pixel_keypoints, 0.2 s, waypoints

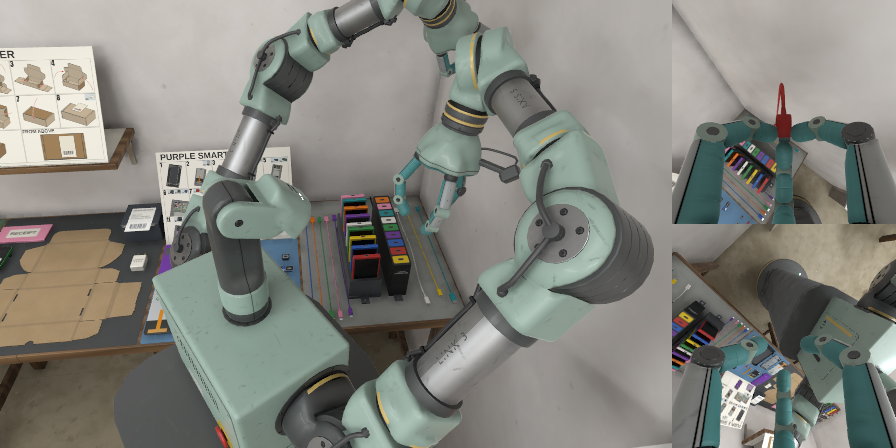R 138 -14 687, -24 82 53, -82 12 -56, 43, tips 0 -30 146, 26 14 147, -26 14 147. L 256 -326 843, 56 16 81, 82 1 -57, 13, tips 0 17 133, 14 -8 133, -10 -6 130. Base. Camera 1002, 2 -75 -66

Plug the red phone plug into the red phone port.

R614383500t500500500i500500500m500500500 L609198500636246504625249496t500497498i497505497m500500500 B500500500
